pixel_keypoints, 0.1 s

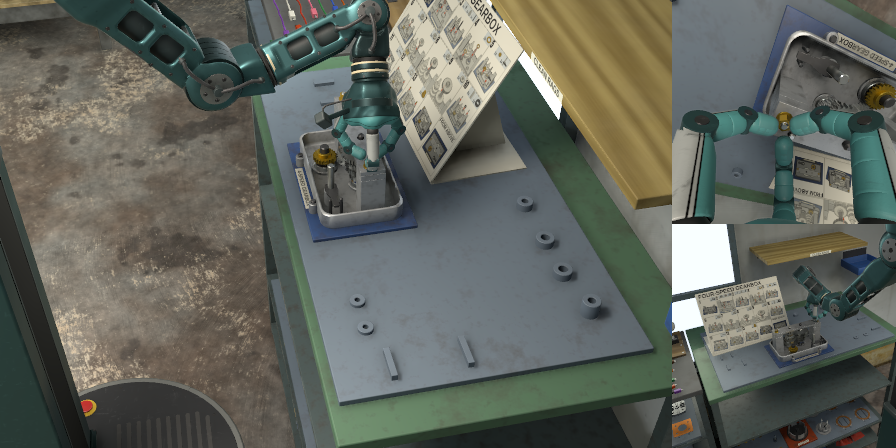R 57 -106 1528, 1 75 67, -6 -66 75, 14, tips 0 -15 137, 13 8 137, -14 8 137. Base. Camera 1941, -1 -75 -66

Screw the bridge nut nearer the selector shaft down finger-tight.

R538294487541392490540378486t500504500i495497500m505497500 B500500500
